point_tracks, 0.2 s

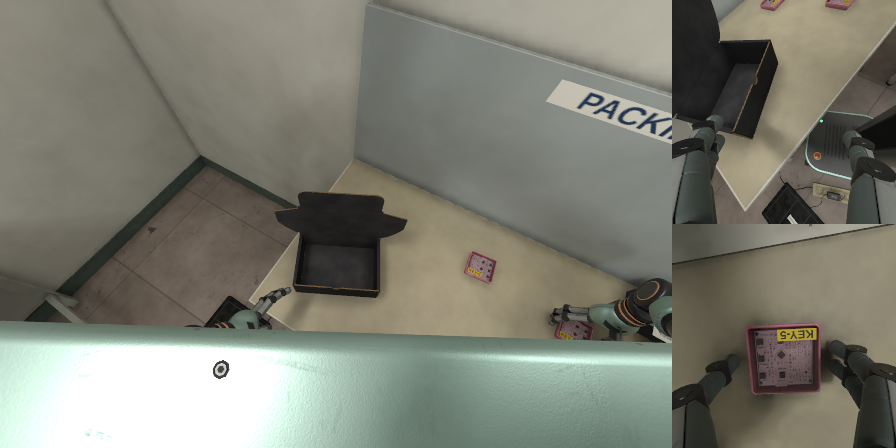R 645 287 765, -8 57 82, -83 -50 26, 97, tips 0 -58 146, 12 57 146, -12 57 146. L -117 231 661, 59 10 80, 14 96 -23, 126, tips 0 75 145, 12 -74 147, -12 -74 146. Base. Head 2 62. Camera 1629, 0 -47 -88
0: (615.6, 317.0, 0.666)
1: (599.2, 343.6, 0.749)
2: (553.4, 317.5, 0.780)
3: (0.000, -0.058, 0.146)
4: (0.012, 0.057, 0.146)
5: (-0.012, 0.057, 0.146)
10: (240.0, 333.7, 0.565)
11: (287.8, 356.9, 0.644)
12: (281.4, 290.9, 0.678)
13: (0.000, 0.075, 0.145)
14: (0.012, -0.074, 0.147)
15: (-0.012, -0.074, 0.146)
base: (0.000, 0.000, 0.000)
head: (0.032, 1.084)

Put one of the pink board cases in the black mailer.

0: (615.6, 316.9, 0.667)
1: (595.5, 341.5, 0.752)
2: (556.8, 319.4, 0.778)
3: (0.000, -0.047, 0.146)
4: (0.012, 0.045, 0.146)
5: (-0.012, 0.044, 0.146)
10: (240.0, 333.6, 0.565)
11: (287.8, 356.8, 0.644)
12: (281.4, 290.9, 0.678)
13: (0.000, 0.075, 0.146)
14: (0.012, -0.074, 0.146)
